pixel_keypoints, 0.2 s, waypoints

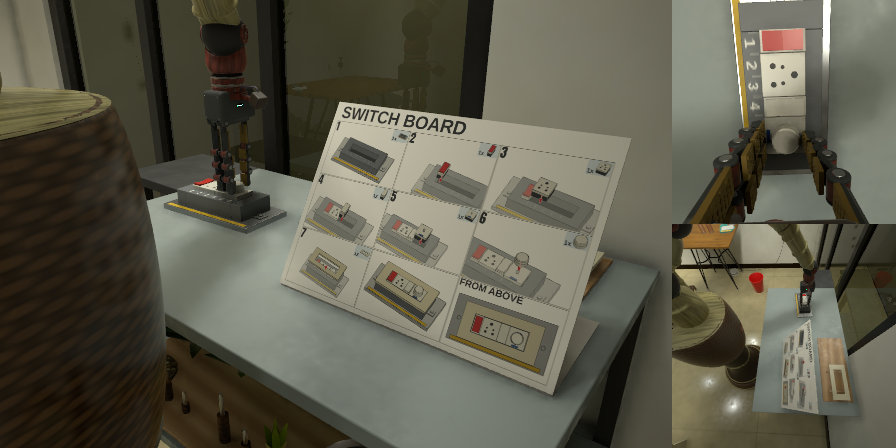R -203 -92 1079, 1 93 38, 58 -31 75, 40. Base. Camera 399, 0 -93 -37

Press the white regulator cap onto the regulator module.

R395343501388437499411425503 B500500500
